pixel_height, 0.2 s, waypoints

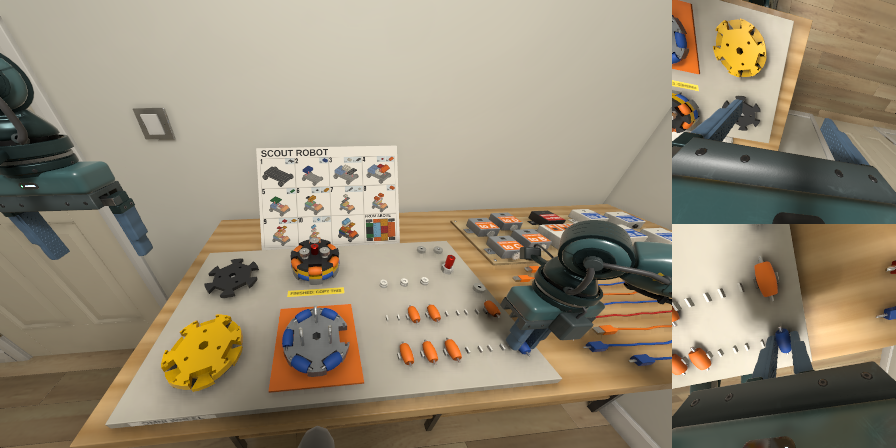R 332 389 227, 0 100 0, 100 0 7, 19. L -347 204 260, 0 100 0, -100 0 -7, 110. Base. Head -4 32. Camera 426, 0 53 85, 100 0 0

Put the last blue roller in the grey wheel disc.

R521340038500500500491 L099247222 B500500500 E501501
